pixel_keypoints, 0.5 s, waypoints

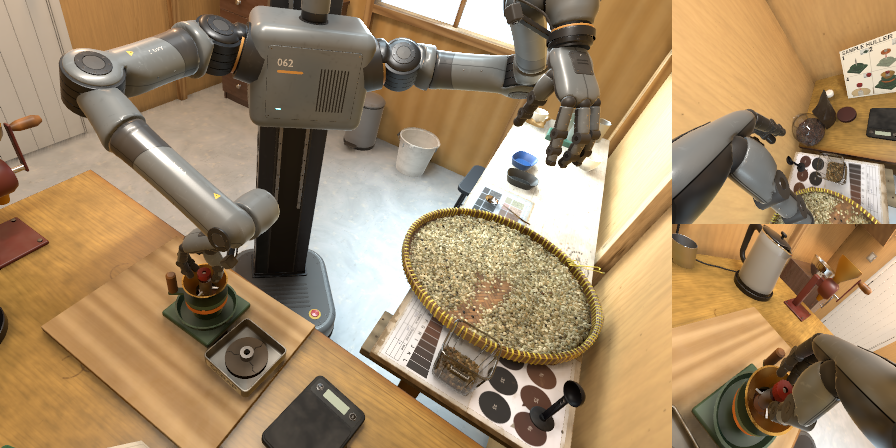R -276 103 824, -14 73 66, -95 -29 11, 34, tips 16 22 123, 26 72 125, 6 72 124, -13 40 66. L 333 -142 651, -16 73 66, -19 -68 71, 96, tips 17 13 122, 29 -106 123, 6 -107 125, -18 -107 121. Base. Camera 1557, 16 -73 -66

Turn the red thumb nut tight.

R365509502380560529357583474t500500500i500500500m500500500r500500500 L741262500 B500500500
